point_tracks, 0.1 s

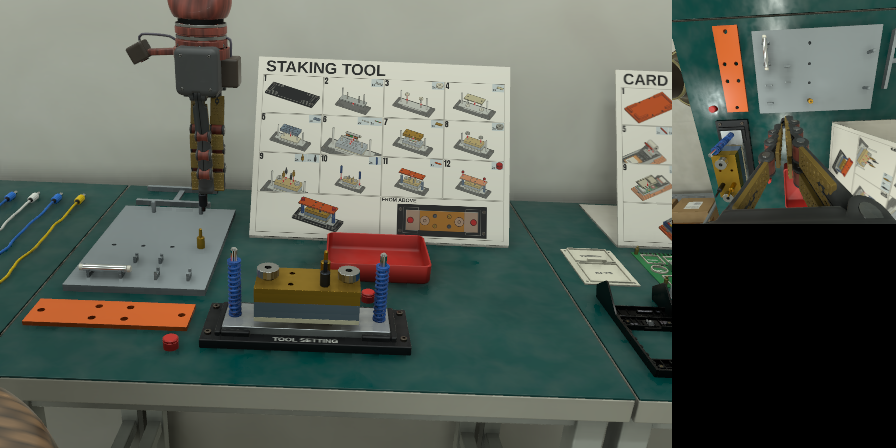R -174 -61 901, -4 92 38, 1 -38 92, 3. Camera 1246, 4 -92 -39
0: (202.6, 89.2, 0.855)
1: (204.6, 180.9, 0.891)
2: (207.8, 175.3, 0.912)

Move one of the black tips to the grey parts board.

0: (182.4, 97.6, 0.894)
1: (185.0, 184.4, 0.932)
2: (188.0, 179.6, 0.951)
